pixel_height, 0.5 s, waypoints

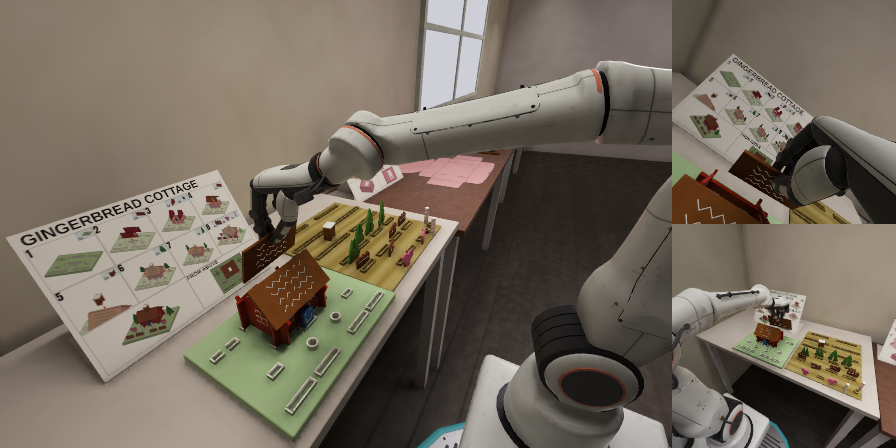R -152 305 565, -27 94 19, -79 -33 51, 2, tips 21 55 177, 34 77 179, 9 79 178, -15 61 79, -31 60 72. Base. Camera 482, -2 46 89, 100 5 0

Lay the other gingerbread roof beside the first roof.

R259246168501500502498t501509497i499495498m500496498r500501500l501500500 B500500500
